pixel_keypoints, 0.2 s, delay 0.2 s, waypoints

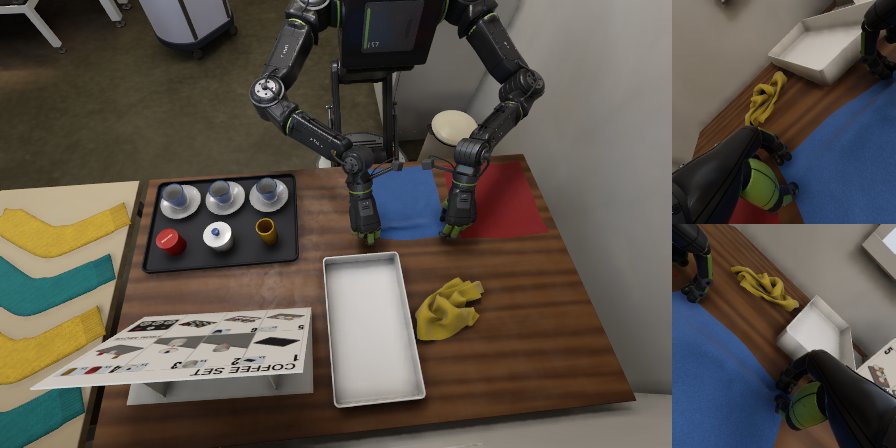R 91 21 870, 0 45 89, 23 87 -43, 6, tips 16 40 121, 23 62 124, 6 62 123, -10 40 62, -21 40 56. L 311 5 879, -1 44 90, 5 -90 44, 30, tips 15 -24 124, 24 -69 126, 6 -70 125, -10 -40 66, -21 -39 60. Base. Camera 802, 1 -44 -90

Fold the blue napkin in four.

R535478503528502505532517500t499496502i501499501m500499501r500500497l500500497 L620470503605495495606505511t504462486i497522494m499519493r500500495l501500496 B500500500
